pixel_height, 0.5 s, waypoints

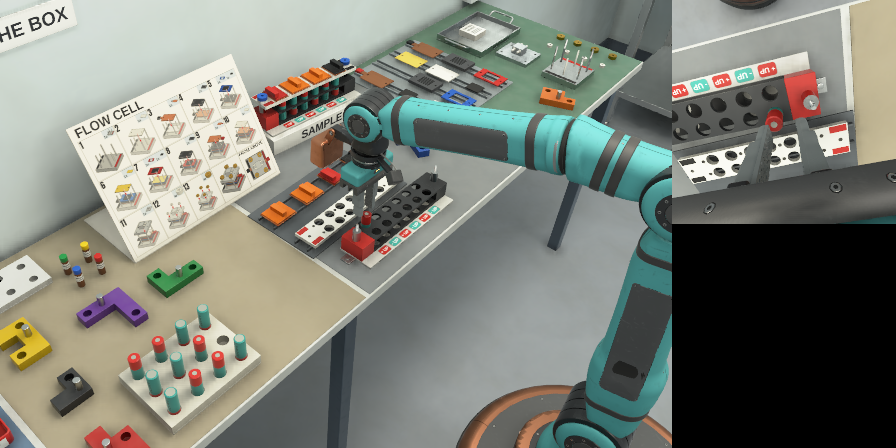R 88 924 1056, 0 100 0, -67 0 -74, 27. Camera 1030, 2 68 73, 100 -3 0

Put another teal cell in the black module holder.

R297243133500500500500
